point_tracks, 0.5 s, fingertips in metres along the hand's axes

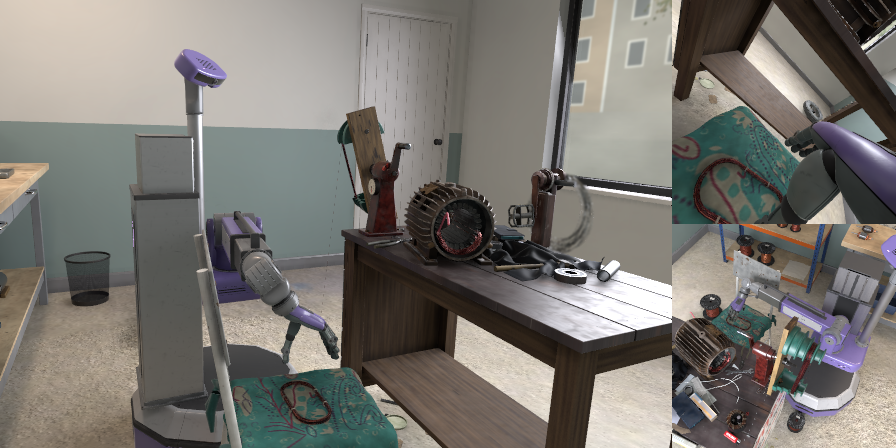R -64 313 1190, 0 100 9, 94 -3 35, 93, tips 15 -10 122, 21 103 119, 4 105 123, -13 105 119, -28 101 98. Camera 1130, 3 -98 -19
0: (308.2, 304.6, 1.179)
1: (285.4, 356.7, 1.170)
2: (330.6, 350.9, 1.210)
3 thumb: (0.015, -0.010, 0.122)
4 index: (0.021, 0.103, 0.119)
5 middle: (0.004, 0.105, 0.123)
6 ring: (-0.013, 0.105, 0.119)
7 little: (-0.028, 0.101, 0.098)

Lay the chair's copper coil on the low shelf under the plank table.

0: (306.7, 323.2, 1.171)
1: (283.7, 375.2, 1.166)
2: (328.4, 367.6, 1.210)
